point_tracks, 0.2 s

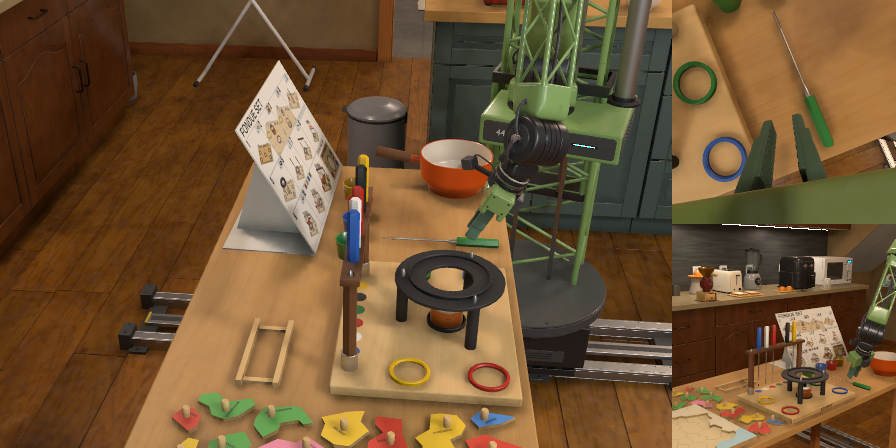R 265 19 1668, -40 70 59, 26 -53 80, 22. Base. Camera 885, 0 -87 -49
0: (500.6, 188.9, 1.597)
1: (467.9, 238.7, 1.651)
2: (470.7, 227.0, 1.685)
base: (0.000, 0.000, 0.000)

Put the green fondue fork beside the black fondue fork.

0: (515.3, 186.1, 1.634)
1: (481.4, 236.4, 1.677)
2: (481.6, 225.7, 1.713)
